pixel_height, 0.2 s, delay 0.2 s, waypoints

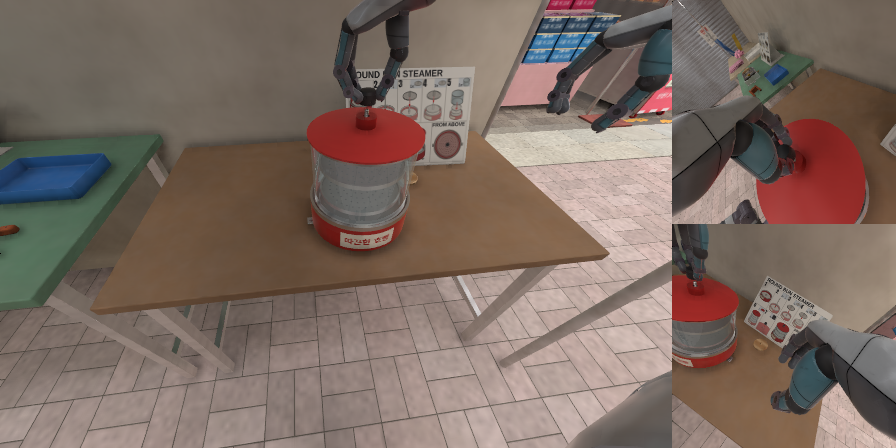R 422 172 430, -17 98 -5, -30 0 96, 54, tips 21 21 153, 34 95 155, 9 96 154. L 60 158 491, -1 100 0, 100 1 -5, 21, tips 22 -36 153, 34 -77 154, 8 -78 155. Base. Camera 489, 0 73 69, 100 0 0

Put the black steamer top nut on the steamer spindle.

R580110317500500500501t500500500i500501500m500501500 L368094322500500500486t504473491i498514495m500514495 B500500501
